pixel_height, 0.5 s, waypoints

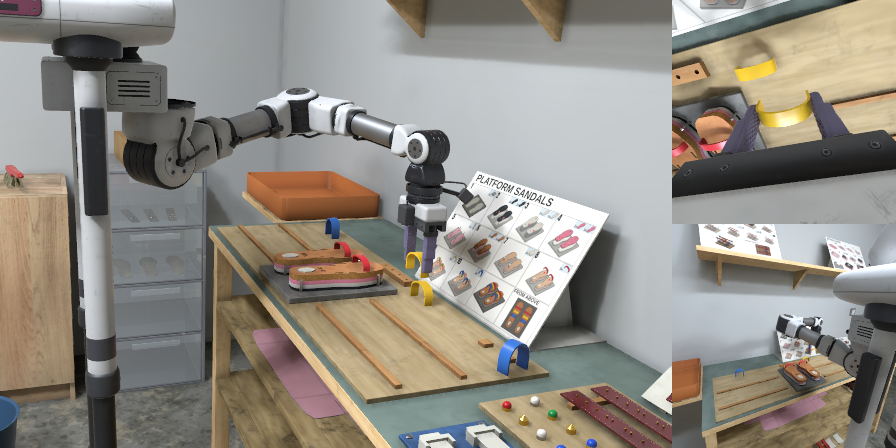R 183 399 1315, 0 100 0, 37 0 -93, 62. Base. Camera 508, 1 25 97, 100 -6 0

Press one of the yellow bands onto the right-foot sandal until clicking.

R359239125500500501491 B500500500
